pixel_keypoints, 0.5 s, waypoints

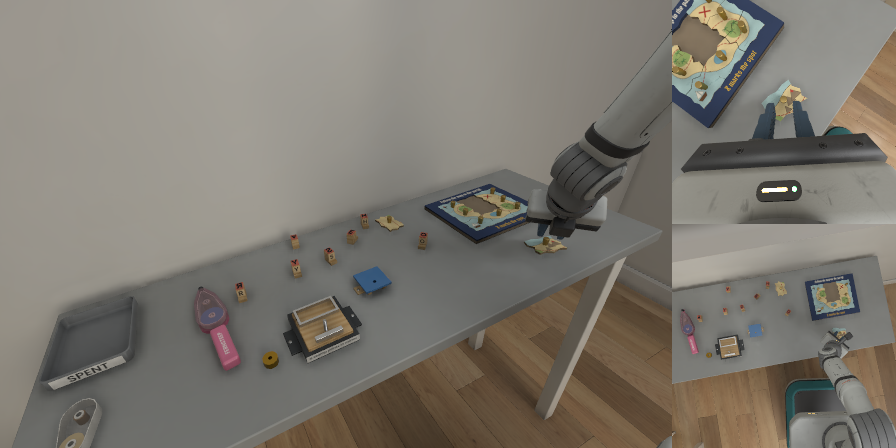R 434 15 673, 32 42 85, 90 16 -42, 24. Camera 465, -9 -84 -53

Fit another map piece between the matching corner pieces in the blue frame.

R723482554696517546720522547
